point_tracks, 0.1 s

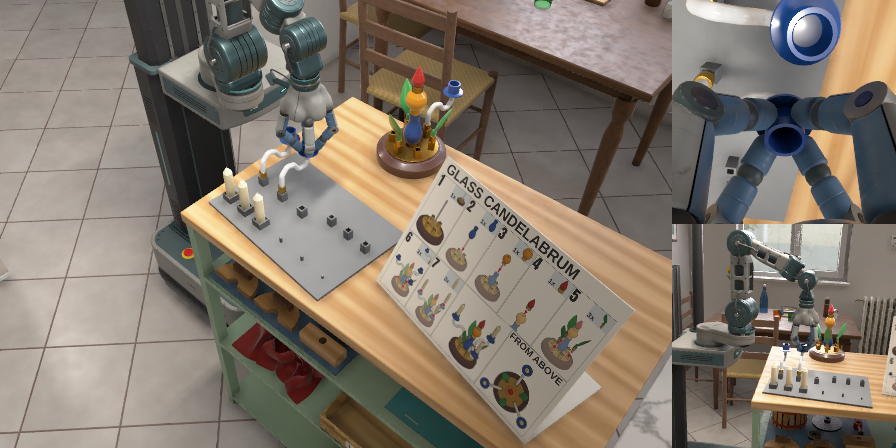R -62 -176 1442, 1 69 72, 99 -9 8, 21, tips 0 -20 154, 21 0 155, 0 20 155, -19 0 155. Base. Camera 1042, 0 -69 -72
0: (305.0, 98.9, 1.356)
1: (297.8, 144.4, 1.441)
2: (316.3, 142.9, 1.444)
3: (0.000, -0.020, 0.154)
4: (0.021, 0.000, 0.155)
5: (0.000, 0.020, 0.155)
6: (-0.019, 0.000, 0.155)
base: (0.000, 0.000, 0.000)

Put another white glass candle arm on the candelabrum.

0: (304.3, 90.0, 1.337)
1: (300.4, 136.4, 1.423)
2: (312.5, 135.4, 1.424)
3: (0.000, 0.005, 0.140)
4: (-0.018, 0.000, 0.126)
5: (0.000, -0.019, 0.126)
6: (0.018, 0.000, 0.127)
